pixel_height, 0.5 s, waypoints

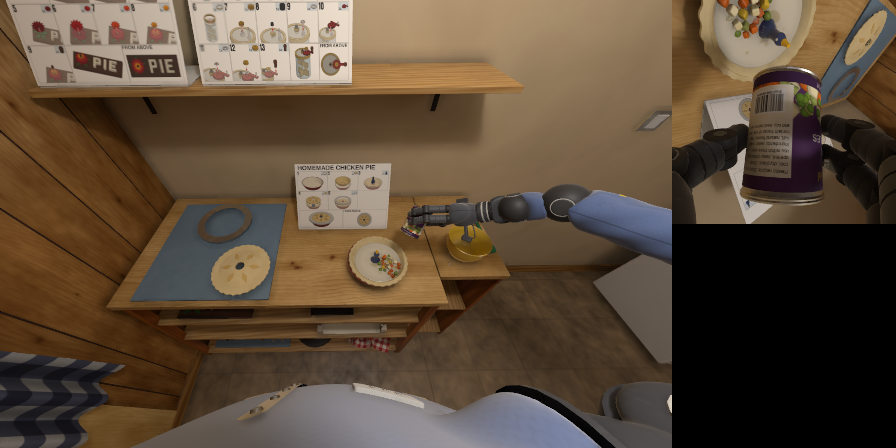R 284 583 527, -72 59 37, -69 -65 -33, 59, tips 0 -41 176, 15 40 178, -15 41 178. Base. Head 0 49. Camera 835, 0 75 66, 100 1 0

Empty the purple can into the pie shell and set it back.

R440199254544461483485t500521494i500483497m500483496 B500500500 E500500
